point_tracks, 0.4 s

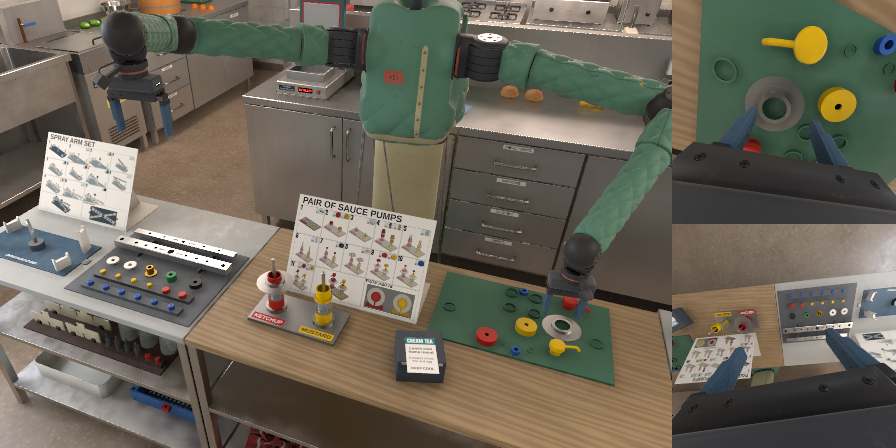R -438 -220 1166, 0 83 55, -97 -14 20, 110. L 621 242 1403, 0 83 55, -97 -14 20, 72. Base. Camera 1044, 0 -84 -55
0: (132.3, 74.6, 1.100)
1: (169.4, 129.6, 1.153)
2: (118.5, 124.1, 1.179)
10: (571.8, 277.0, 1.336)
11: (542.8, 307.9, 1.412)
12: (578.2, 313.7, 1.394)
base: (0.000, 0.000, 0.000)

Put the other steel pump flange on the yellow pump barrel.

0: (132.3, 75.0, 1.099)
1: (169.4, 130.0, 1.153)
2: (118.5, 124.4, 1.179)
10: (576.1, 283.1, 1.349)
11: (547.2, 313.4, 1.425)
12: (582.7, 319.2, 1.406)
